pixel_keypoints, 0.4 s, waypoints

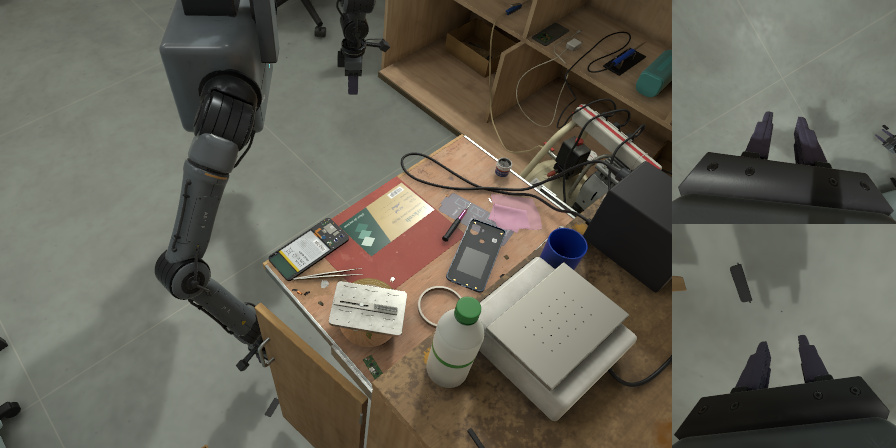R -197 407 1700, 1 60 80, -87 -39 30, 40. L 51 -414 1718, 1 60 80, -4 80 -60, 32. Camera 1696, -1 -60 -80

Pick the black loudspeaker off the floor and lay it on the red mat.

R430684514443716513426702513 L517255514516313514516296513
